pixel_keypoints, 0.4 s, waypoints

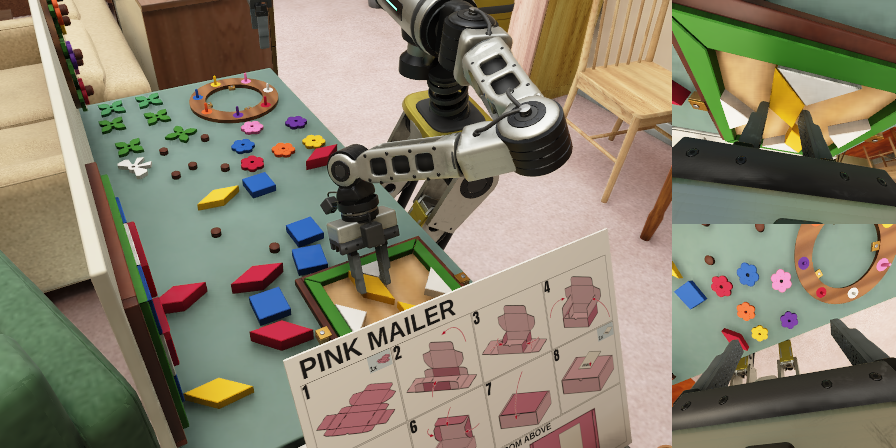R -175 -440 1245, 0 76 65, -26 -63 73, 110. L 65 100 944, 19 94 29, 89 -29 34, 38. Base. Camera 731, 0 -76 -65

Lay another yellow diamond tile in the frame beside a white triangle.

R419138500 L523489500554574503517595498 B500500500
